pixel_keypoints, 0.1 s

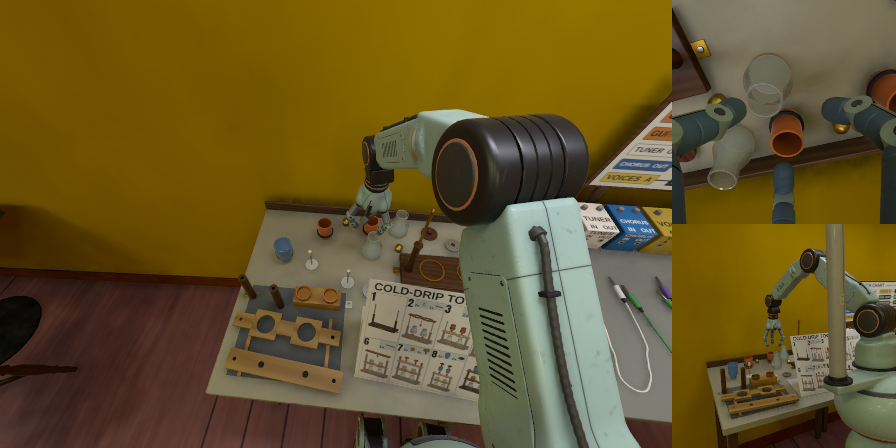R 98 -5 797, -1 61 79, -64 -61 46, 64, tips 0 -40 147, 35 20 147, -35 20 146. Base. Head 6 52. Camera 1516, 0 -62 -79

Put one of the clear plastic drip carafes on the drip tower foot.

R542458505546513505530488503t500500500i500500500m500500500 B500500500
